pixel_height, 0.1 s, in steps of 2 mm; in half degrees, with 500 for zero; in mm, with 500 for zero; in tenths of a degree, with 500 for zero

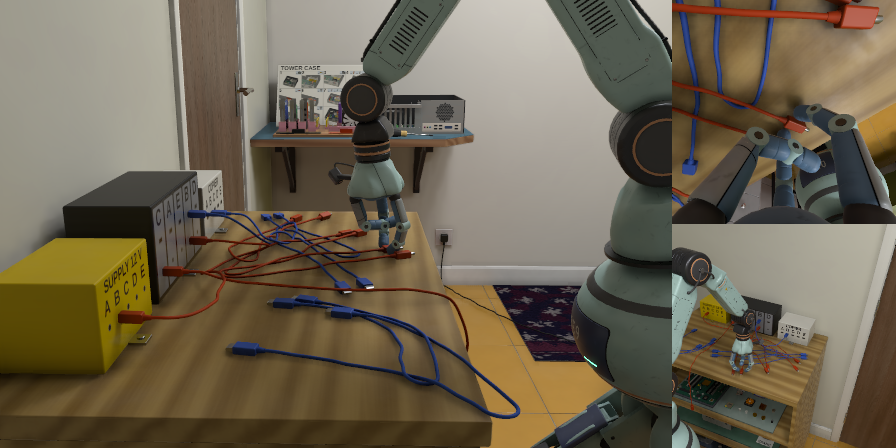R 76 325 1055, 11 99 3, 95 -11 30, 31, tips 0 29 102, 19 11 147, -18 10 146. Base. Camera 1160, 0 26 96, 100 1 0

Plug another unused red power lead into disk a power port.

R380244418t500500499i499500499m500500500 B500500500
